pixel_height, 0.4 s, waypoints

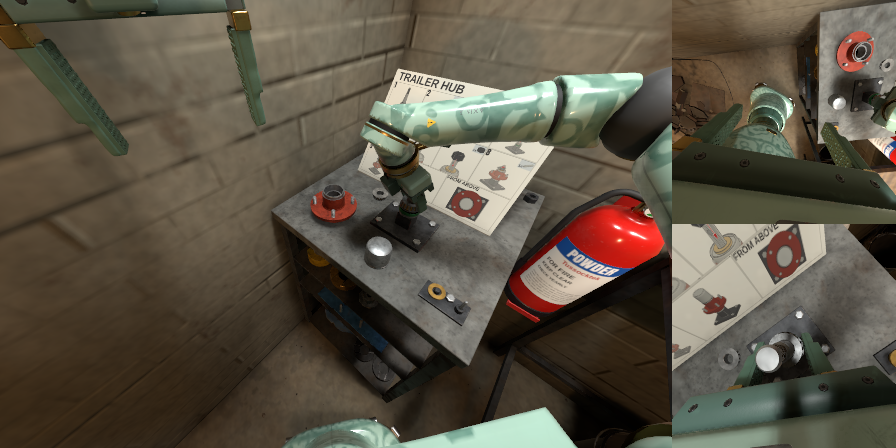R 179 340 392, 46 87 20, 39 0 -92, 48. L -134 88 208, 0 100 2, 89 -1 46, 110. Base. Camera 431, 0 73 68, 100 0 0

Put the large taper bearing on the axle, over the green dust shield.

R412199088500501500490 L190122343 B500500500
